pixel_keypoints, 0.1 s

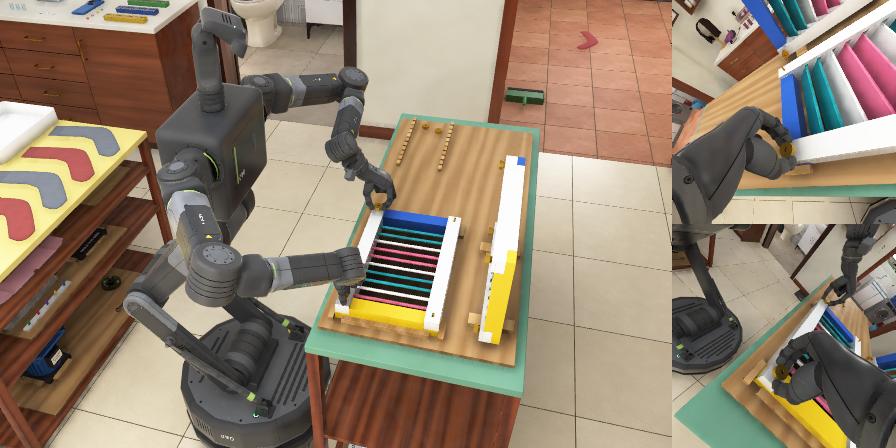R 19 177 1525, 3 78 63, 4 -63 78, 23, tips 15 28 124, 24 66 125, 6 66 126, -10 40 66, -22 39 60. L 125 -55 1808, 3 78 63, -100 4 -1, 21, tips 15 -28 125, 24 -63 126, 7 -64 126, -10 -40 66, -21 -39 60. Base. Camera 1171, -3 -78 -63

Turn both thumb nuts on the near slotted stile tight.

R506552500505613502508599498t500502501i499501501m500502500r500500499l500500500 L542420500537470501545471499t501488497i499505498m499504498r500499498l500500498 B500500500
